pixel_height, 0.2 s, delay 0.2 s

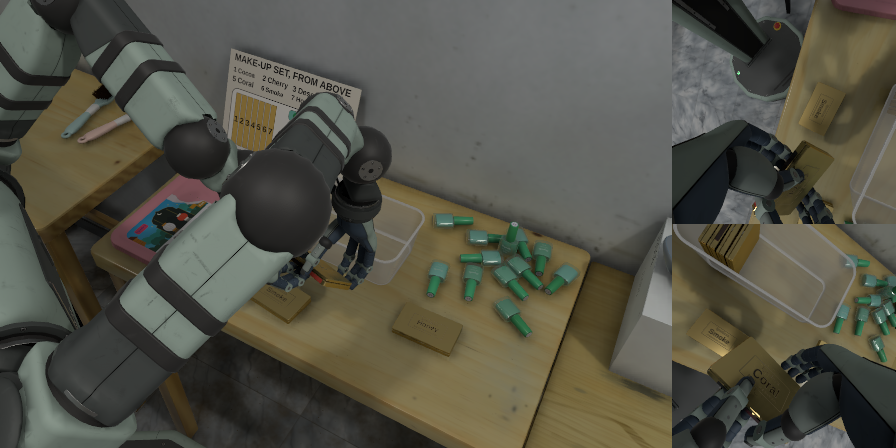R -19 652 549, -55 72 -43, 57 70 44, 72, tips 12 -3 104, 17 81 105, 3 82 105, -11 82 102. L -58 639 561, 60 66 44, 50 -75 44, 6, tips 13 -31 104, 17 -50 105, 3 -49 104, -10 -49 102. Base. Camera 795, -1 71 70, 100 1 0

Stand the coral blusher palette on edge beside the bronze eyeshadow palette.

R341271155500500500501t500500500i500500500m500499500r500500500 L298258156499500500494t500477490i499517493m501506498r500503499 B500500500
